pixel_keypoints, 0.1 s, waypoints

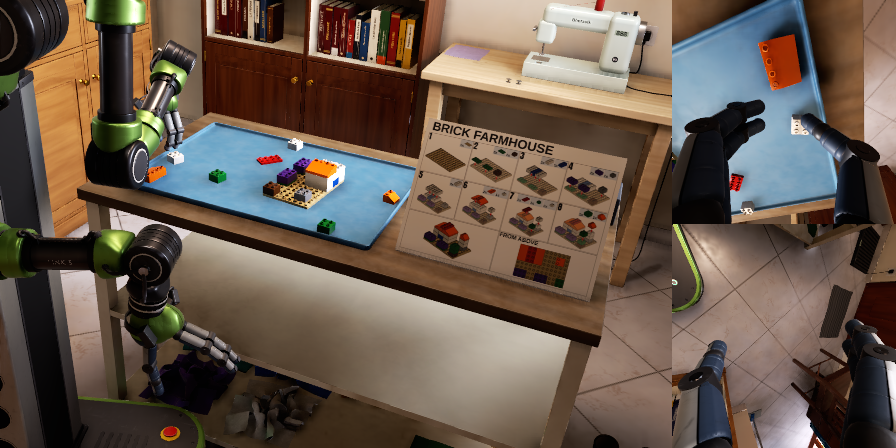R -238 251 1190, 45 80 39, 89 -36 -29, 126, tips 0 -75 146, 12 74 147, -12 74 147. L -433 -212 1804, -7 87 49, -69 -39 61, 39, tips 0 27 144, 12 -29 146, -12 -28 146. Base. Camera 817, 7 -87 -49

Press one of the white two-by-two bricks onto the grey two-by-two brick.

R318644499i500500500m500500500 L333300523330362520341372524t500498500i500503500m500502500 B500500500
